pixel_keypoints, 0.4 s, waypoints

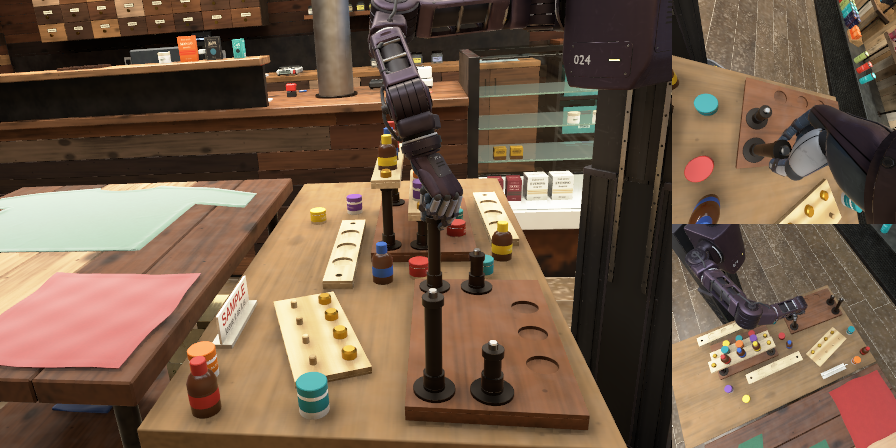R 166 -7 935, -15 83 54, 70 48 -54, 11, tips 11 23 104, 15 55 105, 6 37 58, -9 34 53, -18 33 48. Base. Camera 477, -7 -94 -34

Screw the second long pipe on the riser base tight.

R600402488595487499597498500t504519494i502483494m500500496r500500497l500500498
